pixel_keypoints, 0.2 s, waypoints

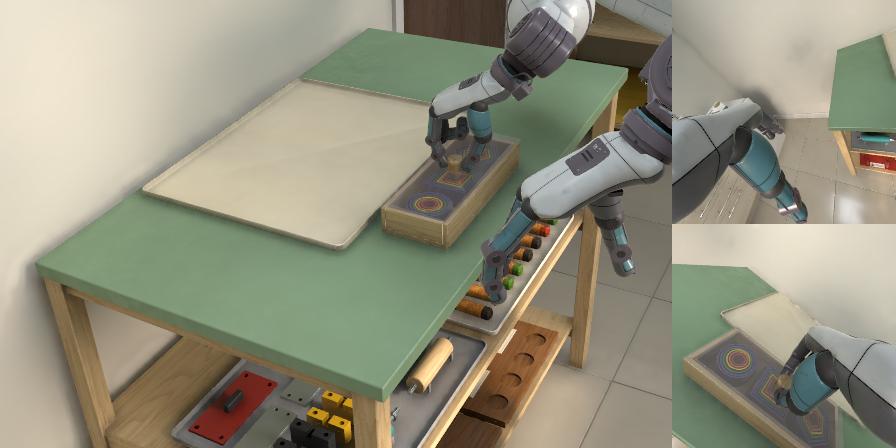R 205 -110 1548, 2 82 57, -92 -21 33, 7, tips 21 39 152, 23 79 154, 9 55 79. L 239 51 971, 6 84 55, 99 -12 8, 119, tips 22 14 152, 30 -130 154, 6 -130 154. Base. Camera 843, -6 -84 -54

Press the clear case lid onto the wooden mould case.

R619309503623406502611403500t504520493i503479493m500500500 L729425500 B500500500
